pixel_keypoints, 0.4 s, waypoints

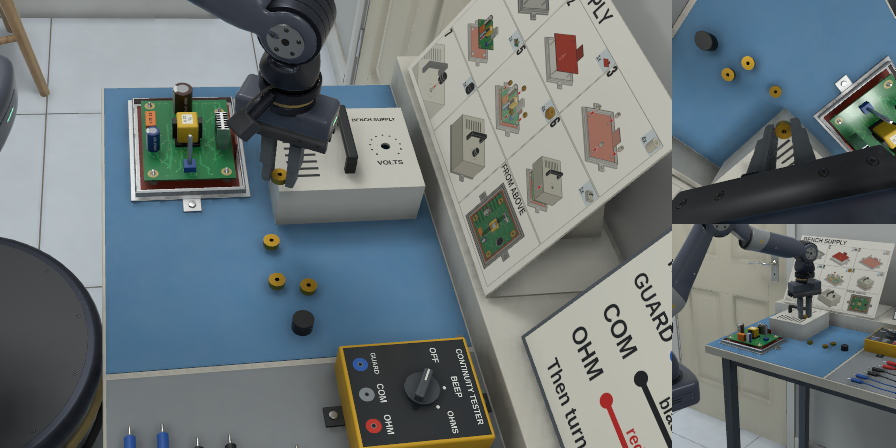R -68 -63 1092, -12 65 75, -95 -30 10, 19. Base. Camera 886, 13 -65 -74

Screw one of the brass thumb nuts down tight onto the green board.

R411281538413387541399394530 B500500500
